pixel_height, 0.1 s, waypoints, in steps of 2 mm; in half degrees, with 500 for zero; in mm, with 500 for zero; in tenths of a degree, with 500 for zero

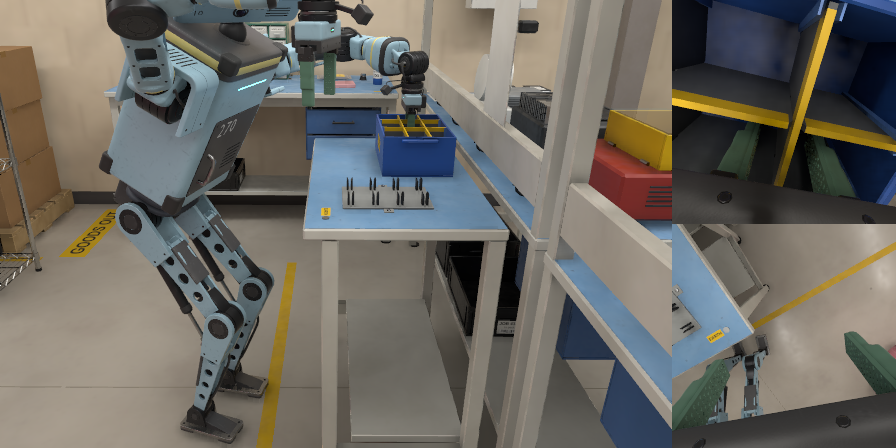R -28 171 983, 1 100 -1, -29 0 -96, 110. L 233 412 1695, 0 100 0, 0 0 100, 42. Base. Camera 1348, 0 40 92, 100 -1 0

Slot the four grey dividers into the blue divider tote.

R318092588501500499499 L409118487499501501500 B500500500
